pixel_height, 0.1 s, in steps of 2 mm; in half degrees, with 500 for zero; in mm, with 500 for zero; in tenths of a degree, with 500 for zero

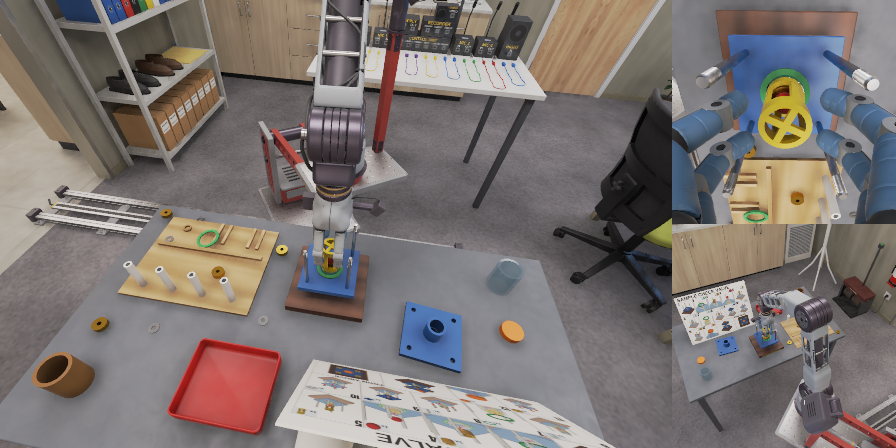R 8 482 385, 0 100 1, -13 1 -99, 53, tips 18 -34 146, 18 35 147, -18 35 146, -18 -33 146. Base. Camera 1422, 3 73 68, 100 -4 0

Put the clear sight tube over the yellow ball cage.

R331245470500500500508t500496500i500503500m500504500r500495500 B500500500
